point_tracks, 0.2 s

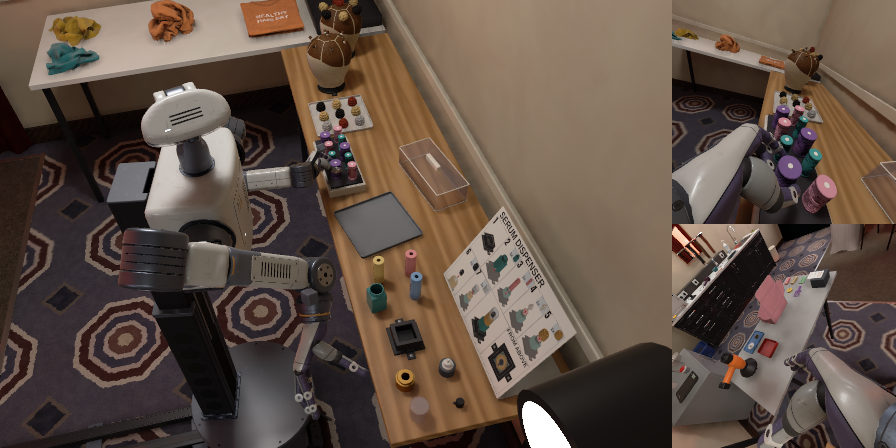R 4 312 1081, 66 75 -5, -75 66 0, 96, tips 15 -12 123, 21 106 124, 4 106 125, -13 107 122, -28 104 102. L -6 -206 2009, 73 13 67, 46 64 -62, 27, tips 15 -18 124, 15 -76 126, 7 -44 67, -10 -42 59, -22 -41 54. Base. Camera 1439, -5 -68 -74
0: (294.7, 341.7, 1.086)
1: (360.4, 370.2, 1.081)
2: (313.5, 411.2, 1.081)
3: (0.015, -0.012, 0.123)
4: (0.021, 0.106, 0.124)
5: (0.004, 0.106, 0.125)
6: (-0.013, 0.107, 0.122)
7: (-0.028, 0.104, 0.102)
10: (306.9, 156.5, 1.928)
11: (336.4, 167.5, 1.994)
12: (330.1, 159.7, 2.023)
13: (0.015, -0.018, 0.124)
14: (0.015, -0.076, 0.126)
15: (0.007, -0.044, 0.067)
16: (-0.010, -0.042, 0.059)
17: (-0.022, -0.041, 0.054)
base: (0.000, 0.000, 0.000)

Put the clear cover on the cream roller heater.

0: (294.7, 341.6, 1.086)
1: (360.4, 370.1, 1.081)
2: (313.5, 411.2, 1.081)
10: (306.9, 155.7, 1.925)
11: (336.5, 166.8, 1.991)
12: (330.2, 158.9, 2.021)
15: (0.007, -0.044, 0.073)
16: (-0.010, -0.041, 0.063)
17: (-0.021, -0.039, 0.057)
base: (0.000, 0.000, -0.001)
